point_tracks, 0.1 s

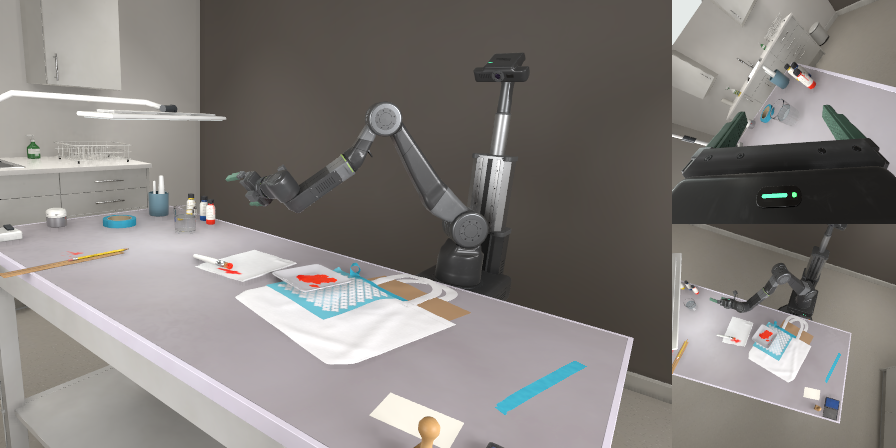R -317 -112 1526, -70 2 71, 55 65 53, 110. Camera 450, 7 -97 -23
0: (261.8, 186.9, 1.440)
1: (227.8, 176.2, 1.491)
2: (253.4, 202.6, 1.560)

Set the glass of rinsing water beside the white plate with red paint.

0: (256.5, 190.7, 1.459)
1: (220.4, 179.3, 1.495)
2: (246.3, 201.5, 1.580)
